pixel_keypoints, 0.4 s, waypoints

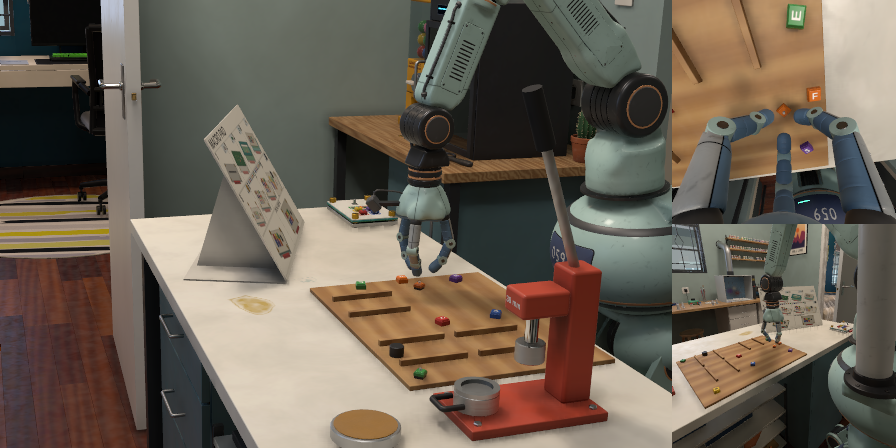R 152 73 1785, -2 96 27, 38 -24 89, 27, tips 0 -22 147, 19 11 147, -19 11 147. Base. Camera 590, 2 -96 -26

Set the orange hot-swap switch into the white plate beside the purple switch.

R584487505577589504586577506i500500500m500500500
